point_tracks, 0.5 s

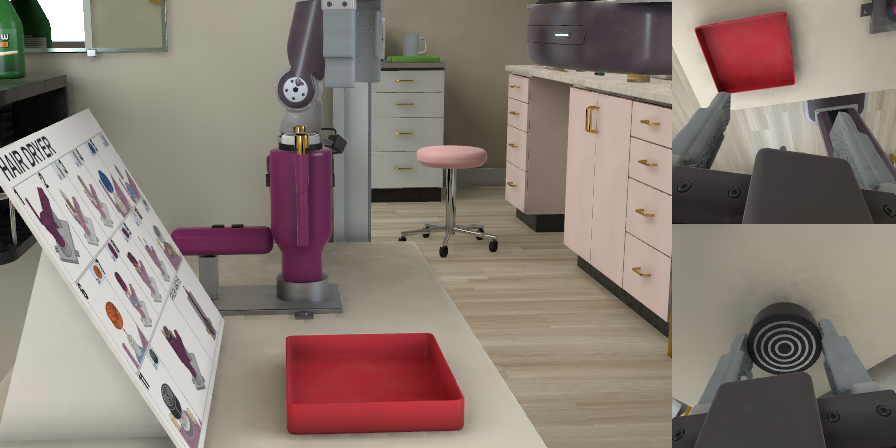R -54 15 1539, 0 98 19, -88 -9 47, 63. L 18 -153 1008, 0 98 20, 28 -19 94, 94. Base. Camera 361, 0 -98 -20
0: (299.0, 155.4, 1.516)
1: (323.2, 234.9, 1.519)
2: (277.2, 230.0, 1.558)
10: (353.7, -50.3, 0.985)
11: (367.0, 69.7, 1.062)
12: (337.7, 74.7, 0.954)
base: (0.000, 0.000, 0.000)

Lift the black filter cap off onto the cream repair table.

0: (298.8, 164.8, 1.518)
1: (320.1, 243.9, 1.524)
2: (279.7, 239.3, 1.558)
10: (353.9, -50.2, 0.984)
11: (367.0, 69.7, 1.062)
12: (337.7, 74.8, 0.954)
